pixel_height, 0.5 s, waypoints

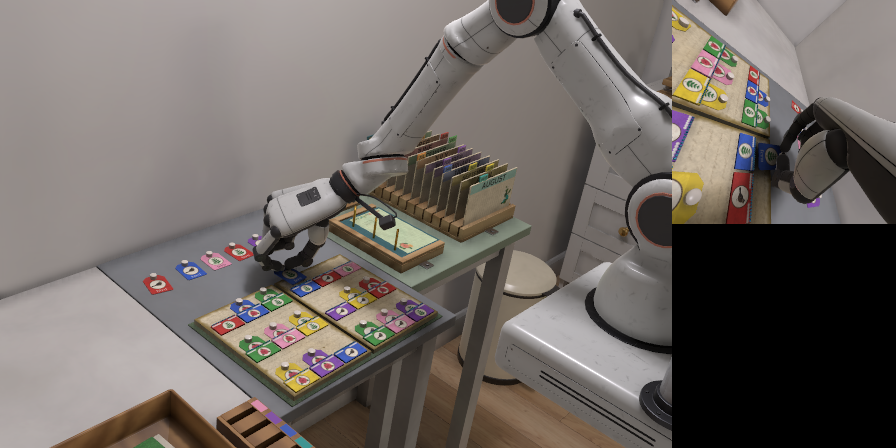R -30 799 1266, -21 96 18, -92 -13 -37, 0, tips 24 52 155, 28 79 157, 9 64 89, -14 61 80, -31 59 72. Base. Camera 825, 5 48 88, 100 -9 0

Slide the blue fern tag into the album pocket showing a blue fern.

R279269022501508500500t502513494i501488493m500500500r500500500l501500500 B500500500
